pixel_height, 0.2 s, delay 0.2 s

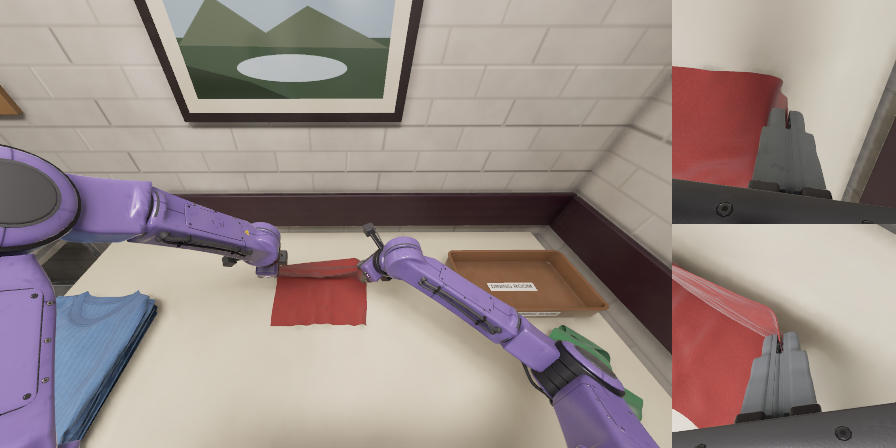R 81 563 427, -29 80 52, 75 -14 65, 3. L -179 567 428, -9 91 41, -2 -41 91, 2. Base. Head 0 43. Camera 688, 0 68 73, 100 0 0

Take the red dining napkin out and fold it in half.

R364286087522491496502 L273287082527500501498 B500500500
